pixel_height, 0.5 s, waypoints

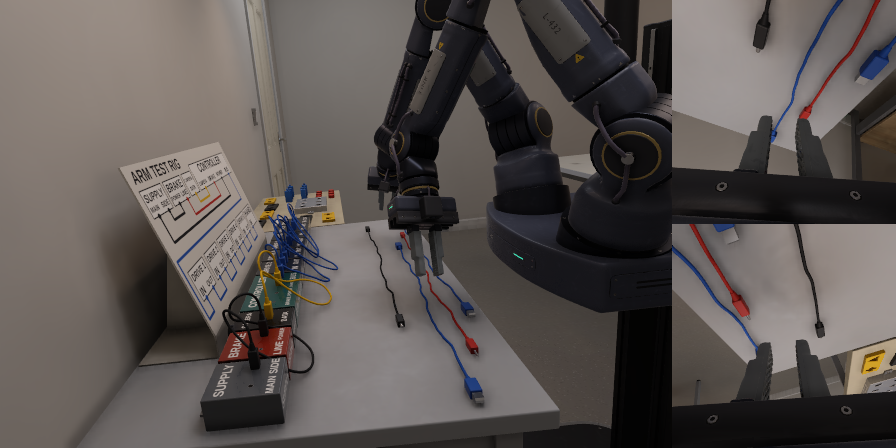R 117 269 1203, -5 85 53, -98 -16 15, 21. L 128 267 683, -3 86 -51, 96 17 23, 21. Base. Camera 371, -3 25 97, 99 10 0

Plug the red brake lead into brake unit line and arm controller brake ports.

R402217064520482482500 L465303066478522478500
